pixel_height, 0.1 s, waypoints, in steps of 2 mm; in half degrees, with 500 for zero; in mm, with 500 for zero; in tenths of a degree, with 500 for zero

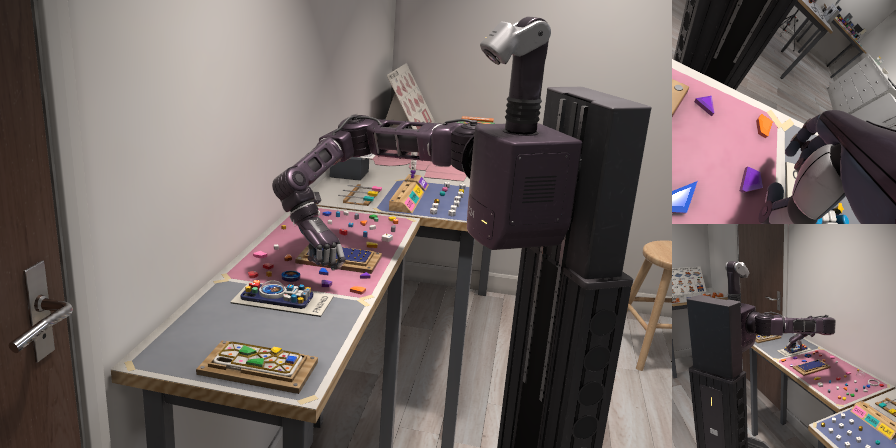R -7 634 1457, 0 100 -1, 76 0 -65, 19, tips 14 17 91, 14 62 92, 6 36 62, -8 34 55, -18 33 50. Base. Camera 1500, 1 34 94, 100 -3 0

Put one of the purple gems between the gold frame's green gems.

R325272424500496500501t500499501i500500500m500500499r500500500l500500500 B500500500
